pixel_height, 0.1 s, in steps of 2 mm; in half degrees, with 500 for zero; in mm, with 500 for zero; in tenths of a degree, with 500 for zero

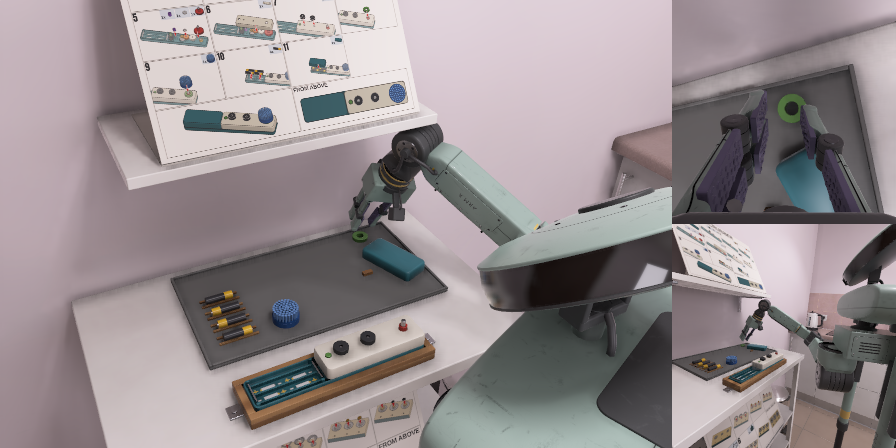R 68 685 1059, -32 87 37, 94 23 26, 28. Base. Camera 1611, 1 55 83, 100 -1 0

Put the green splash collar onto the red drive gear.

R364217463500500500513 B500500500
